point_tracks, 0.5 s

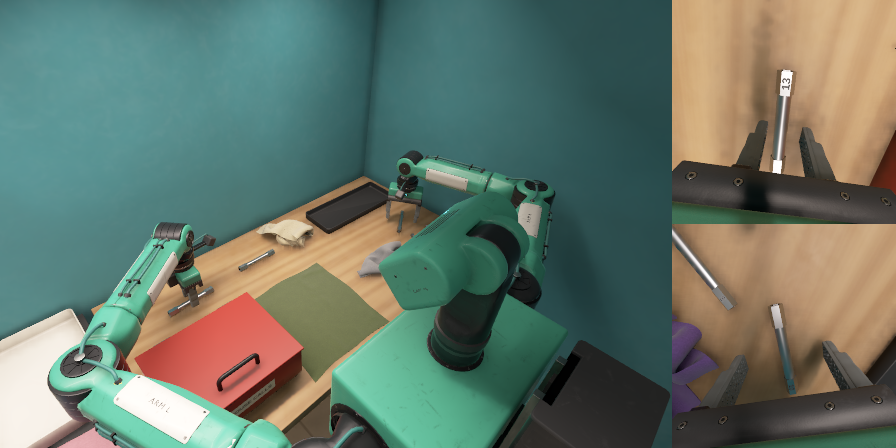R 231 -26 1380, -3 79 61, -97 -17 16, 86. L -392 197 1058, -3 79 61, 66 47 -58, 37. Base. Camera 841, 3 -79 -61
0: (405.6, 186.5, 1.308)
1: (415.8, 218.0, 1.372)
2: (385.7, 213.1, 1.389)
10: (180.3, 263.6, 0.985)
11: (194.5, 302.3, 1.042)
12: (185.0, 290.0, 1.075)
base: (0.000, 0.000, 0.000)

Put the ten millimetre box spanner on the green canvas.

0: (404.9, 191.3, 1.319)
1: (413.2, 222.0, 1.384)
2: (386.8, 217.6, 1.399)
10: (181.9, 268.8, 0.996)
11: (195.8, 306.7, 1.053)
12: (186.4, 294.4, 1.086)
